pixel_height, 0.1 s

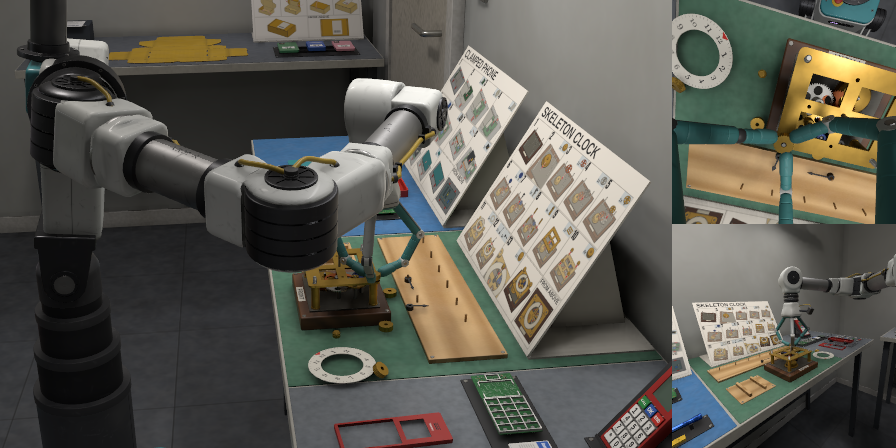R 53 633 1258, 0 100 0, 14 0 99, 17, tips 0 -15 167, 13 7 166, -13 10 167. Camera 683, 0 38 92, 100 1 0

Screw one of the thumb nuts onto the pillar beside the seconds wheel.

R371290049500500500485t500504498i495500498m503494497
